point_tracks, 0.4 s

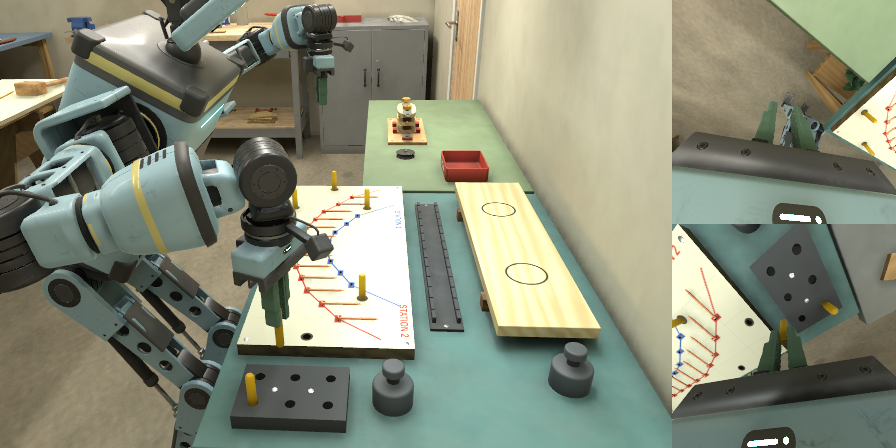R -81 123 766, 3 89 45, -44 41 -80, 10. L -39 -342 1526, 2 89 45, 27 43 -86, 21. Base. Camera 1406, -2 -89 -45
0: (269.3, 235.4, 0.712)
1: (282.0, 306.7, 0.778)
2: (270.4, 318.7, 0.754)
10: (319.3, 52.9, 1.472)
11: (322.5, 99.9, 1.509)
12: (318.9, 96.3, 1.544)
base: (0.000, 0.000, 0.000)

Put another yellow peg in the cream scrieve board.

0: (261.6, 206.7, 0.791)
1: (271.4, 274.9, 0.854)
2: (265.5, 281.9, 0.837)
